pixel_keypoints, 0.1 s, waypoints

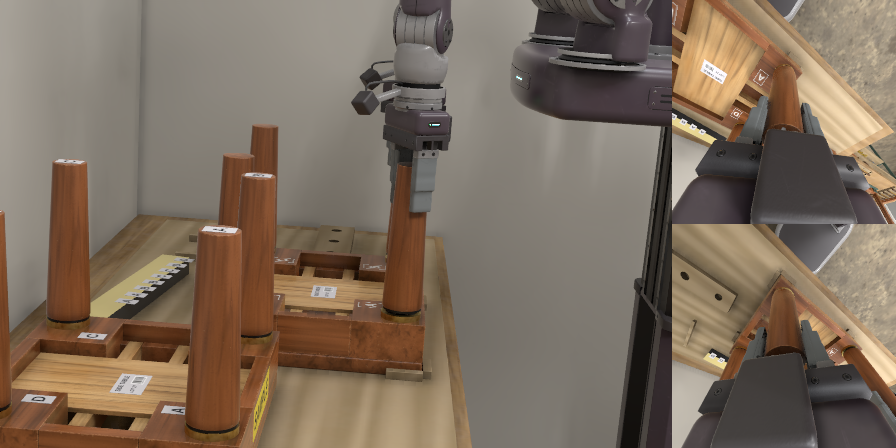R 117 -101 1787, -6 97 22, 71 20 -68, 47. L 100 -34 1502, -6 97 23, 41 23 -88, 45. Base. Camera 1391, 6 -97 -22

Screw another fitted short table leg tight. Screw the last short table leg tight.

R577293500548402489596407511 L579326500599465508546452491 B500501500
